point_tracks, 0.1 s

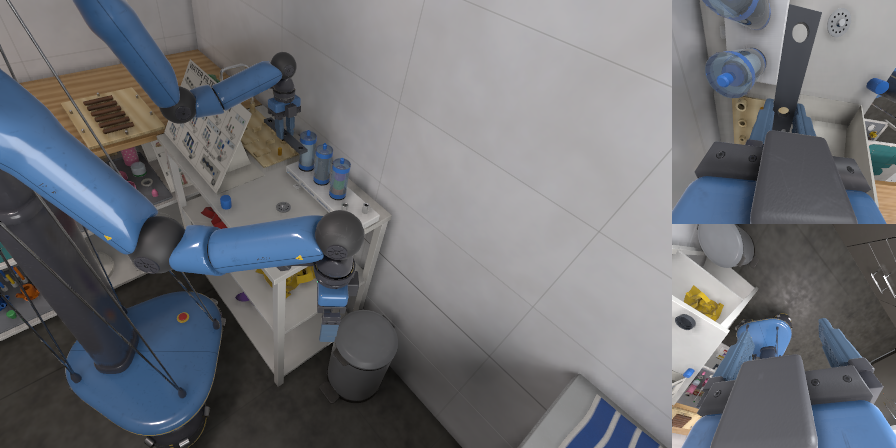R -18 170 758, -11 69 72, 4 73 -69, 94. L -169 -303 1300, -7 72 69, -77 40 -49, 29. Base. Camera 931, 11 -69 -72
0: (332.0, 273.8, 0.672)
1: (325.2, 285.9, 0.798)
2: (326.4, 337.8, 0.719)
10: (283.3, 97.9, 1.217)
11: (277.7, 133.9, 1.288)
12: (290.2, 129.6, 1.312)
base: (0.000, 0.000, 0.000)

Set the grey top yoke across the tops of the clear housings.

0: (332.1, 273.9, 0.672)
1: (325.3, 285.9, 0.798)
2: (326.6, 337.8, 0.719)
10: (298.8, 97.5, 1.190)
11: (293.8, 133.9, 1.263)
12: (303.1, 130.6, 1.282)
